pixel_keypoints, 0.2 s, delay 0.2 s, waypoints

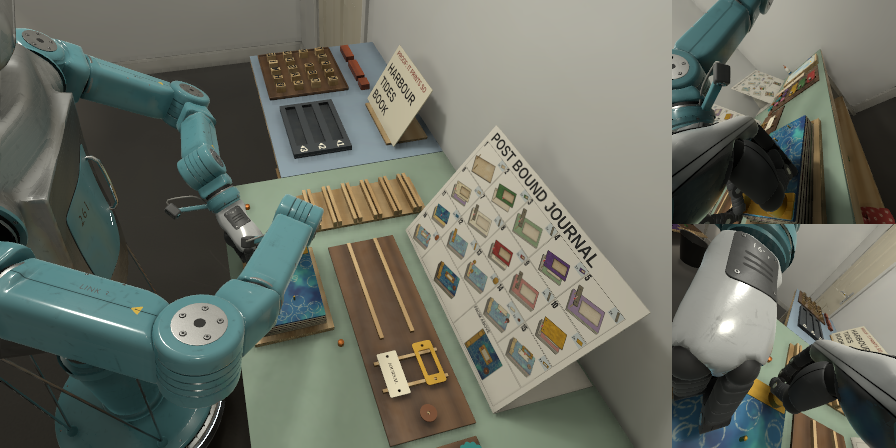R -83 41 934, -1 65 76, -5 -76 65, 0, tips 28 50 117, 21 57 124, 4 58 125. L -158 91 895, 17 78 60, -68 -35 65, 0, tips 21 -44 80, 19 -39 121, 6 -44 75. Base. Camera 781, 1 -67 -74

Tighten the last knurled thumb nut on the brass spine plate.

R457470497461538494461522501t491480506i500507501m500508500 L402499504417565505423573505t500500500i499498501m500500500 B500500500
